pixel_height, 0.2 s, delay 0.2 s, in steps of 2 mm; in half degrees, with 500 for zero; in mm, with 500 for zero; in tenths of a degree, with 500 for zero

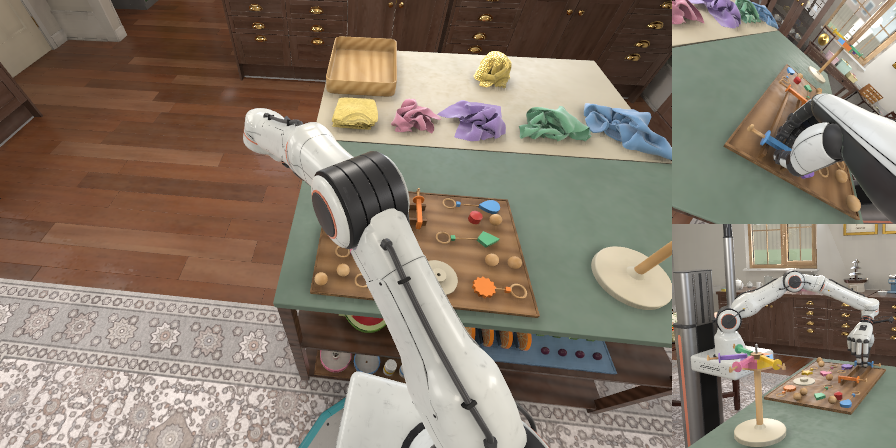R 4 693 615, 11 99 -2, 99 -11 -11, 6, tips 22 54 176, 33 81 178, 9 81 177, -14 57 86, -30 57 78. Base. Camera 1513, 0 79 61, 100 0 0

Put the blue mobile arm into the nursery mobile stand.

R336197419500499500494t502524490i498488496m499488495r500502494l499501495 B500500500
